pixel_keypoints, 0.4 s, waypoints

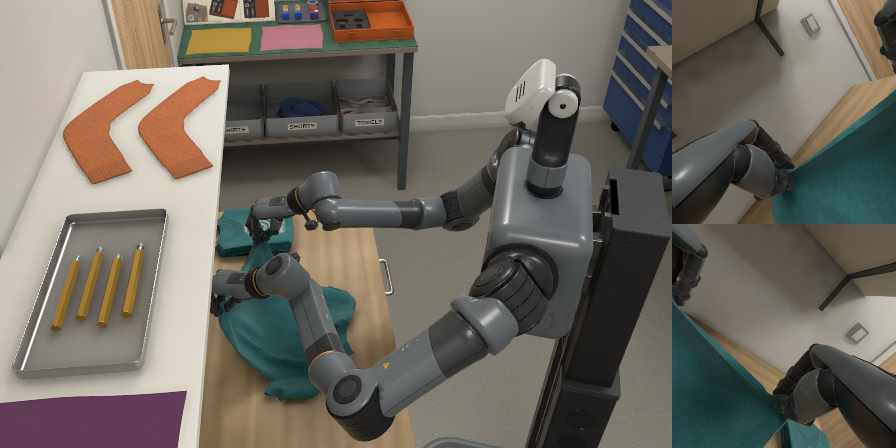R -190 34 1660, -32 71 63, -94 -32 -12, 0, tips 15 39 123, 24 51 125, 6 52 126, -13 47 121. L -248 176 1490, -30 67 68, 90 43 -2, 0, tips 15 -37 124, 24 -53 126, 6 -54 126, -13 -48 121. Base. Camera 1273, -2 -77 -64

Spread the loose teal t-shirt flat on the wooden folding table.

R432469504423523504416519504t507537479i498475487m500487493r500500500 L396570504389623504381616504t507459478i498525488m500514492r500500500 B500500500
